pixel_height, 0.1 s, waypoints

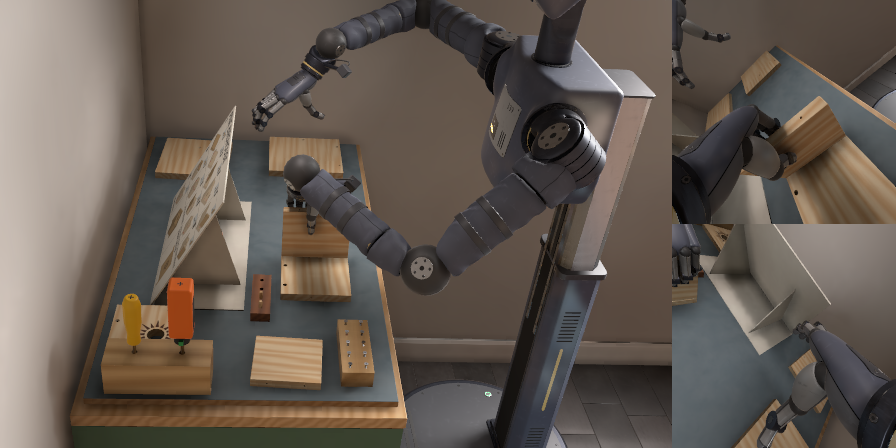R -43 885 1749, 0 100 0, -87 0 -49, 96, tips 15 -36 106, 21 129 107, 4 130 108, -12 131 105, -30 124 85. L 19 979 1466, 2 100 2, -7 2 -100, 11, tips 17 -31 123, 21 -58 125, 6 -57 124, -12 -55 120, -27 -54 109. Base. Camera 1093, 4 55 83, 100 -8 0

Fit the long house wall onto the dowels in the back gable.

R289126207500500500500t500500500i500499501m500499501r500500500l499501499 L310231095498500499489t508443458i497534480m499516492r501506498l500501500 B500500500
